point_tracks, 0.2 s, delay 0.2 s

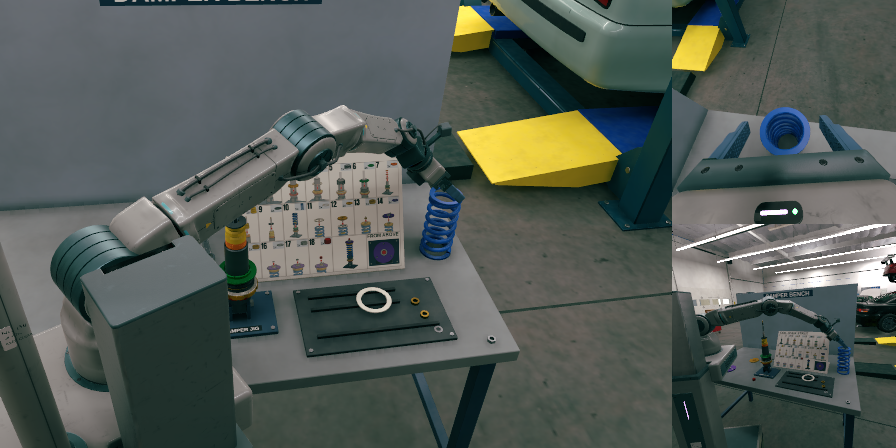R 266 -95 1519, 60 41 68, 40 58 -71, 100. Base. Camera 1053, 6 -79 -62
0: (420.1, 159.6, 1.437)
1: (433.0, 170.4, 1.562)
2: (459.2, 197.5, 1.477)
base: (0.000, 0.000, 0.000)

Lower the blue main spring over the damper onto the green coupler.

0: (419.6, 170.5, 1.458)
1: (432.3, 180.3, 1.583)
2: (458.0, 207.7, 1.498)
